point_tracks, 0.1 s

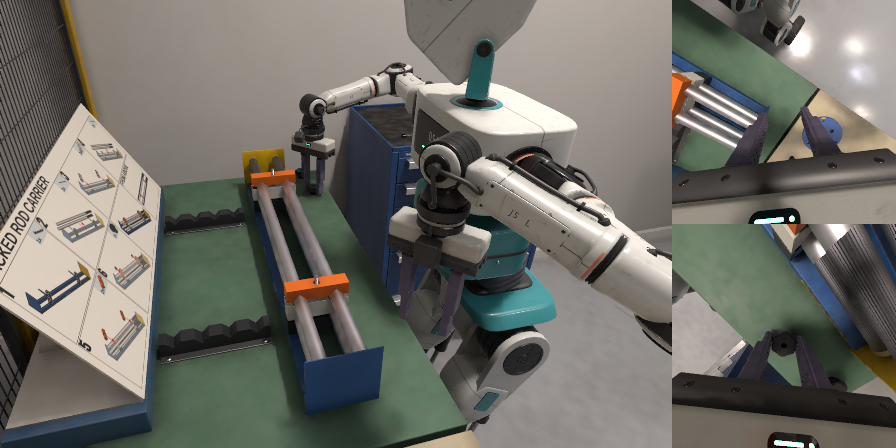R -71 -113 1449, -2 86 51, -84 -29 46, 38. L 136 142 707, -2 86 52, 84 30 -46, 54. Base. Camera 670, 2 -86 -51
0: (312.1, 151.0, 1.388)
1: (320.0, 189.4, 1.436)
2: (304.9, 184.7, 1.462)
10: (434.6, 251.3, 0.645)
11: (447.4, 325.9, 0.690)
12: (402.1, 307.0, 0.724)
base: (0.000, 0.000, 0.000)

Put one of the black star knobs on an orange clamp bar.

0: (312.2, 149.3, 1.383)
1: (315.1, 186.4, 1.440)
2: (309.7, 184.7, 1.449)
